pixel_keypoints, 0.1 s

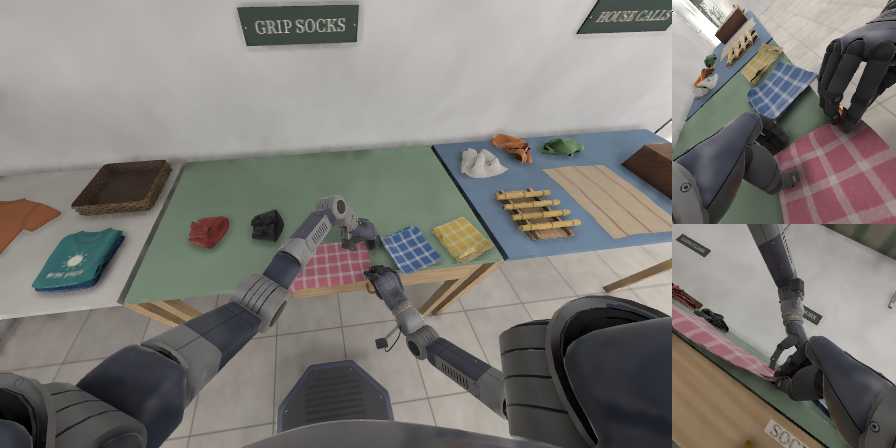R 107 164 728, -39 -24 89, -26 -90 -35, 0, tips 13 41 125, 22 51 126, 1 49 127, -13 47 122, -28 49 109. L 95 82 793, -3 62 79, -99 12 -13, 46, tips 15 -16 124, 21 -77 125, 4 -78 125, -12 -78 122, -28 -80 109. Base. Camera 1491, 0 -61 -79

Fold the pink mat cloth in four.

R554602501532577501531570501t506534482i497480491m504488494r500501500l500501500 L530503503518535503533532502t500495500i500504500m500505500r500505500l500504500 B500500500
